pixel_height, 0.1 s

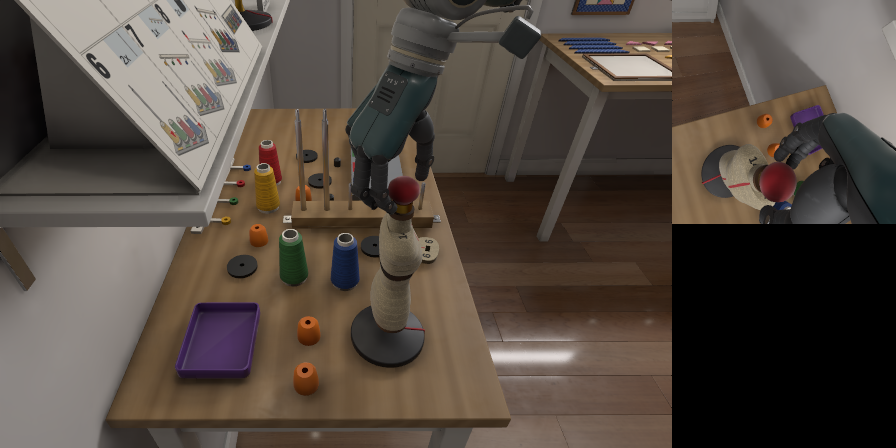R 79 294 429, 25 95 19, -77 31 -56, 44, tips 15 17 124, 24 76 125, 7 76 125, -10 40 66, -22 39 60. Base. Camera 591, 0 63 77, 100 1 0

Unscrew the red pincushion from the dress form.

R402185297500509500499t500499500i500500500m500500500r500500500l500500500 B500500500
